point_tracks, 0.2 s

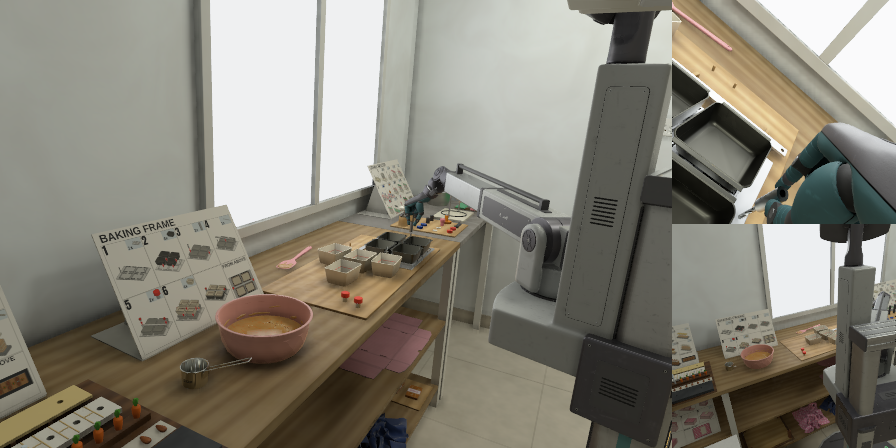R 315 -6 1913, -4 97 24, -88 -15 45, 0, tips 16 37 122, 16 60 122, 7 33 70, -8 29 64, -17 31 57. Base. Camera 570, 4 -97 -25
0: (413.6, 193.0, 1.884)
1: (413.5, 221.9, 1.909)
2: (408.8, 221.2, 1.918)
3: (0.016, 0.037, 0.122)
4: (0.016, 0.060, 0.122)
5: (0.007, 0.033, 0.070)
6: (-0.008, 0.029, 0.064)
7: (-0.017, 0.031, 0.057)
base: (0.000, 0.000, 0.000)

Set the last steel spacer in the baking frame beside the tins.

0: (413.6, 192.9, 1.884)
1: (413.4, 221.8, 1.909)
2: (408.8, 221.1, 1.918)
3: (0.017, 0.046, 0.119)
4: (0.016, 0.054, 0.121)
5: (0.007, 0.032, 0.070)
6: (-0.008, 0.028, 0.063)
